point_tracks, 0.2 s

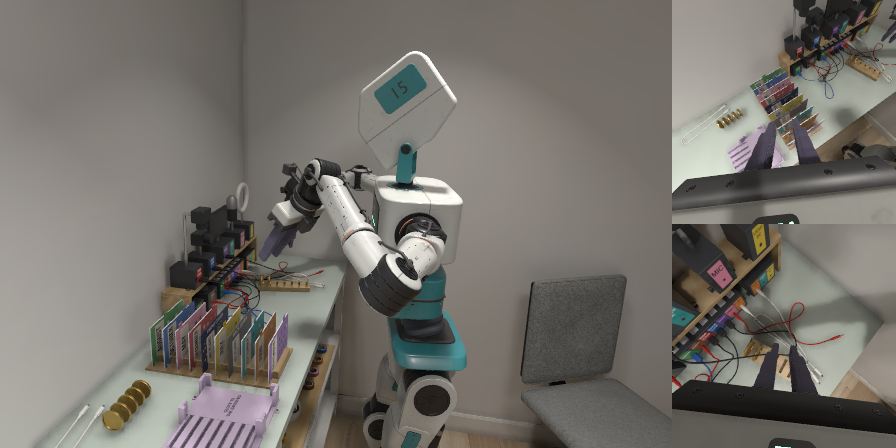R -189 76 1786, -20 79 58, 92 -6 39, 20. L -158 69 1120, -51 66 55, 58 -20 79, 30. Base. Camera 767, 5 -96 -29
0: (290.0, 218.0, 1.716)
1: (280.6, 243.4, 1.778)
2: (290.6, 242.5, 1.794)
10: (292.0, 218.2, 1.054)
11: (276.2, 249.0, 1.140)
12: (261.6, 254.3, 1.101)
base: (0.000, 0.000, 0.000)

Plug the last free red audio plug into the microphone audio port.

0: (293.6, 219.1, 1.734)
1: (285.9, 243.7, 1.802)
2: (296.1, 243.3, 1.812)
10: (292.0, 218.1, 1.054)
11: (276.2, 249.0, 1.140)
12: (261.7, 254.3, 1.101)
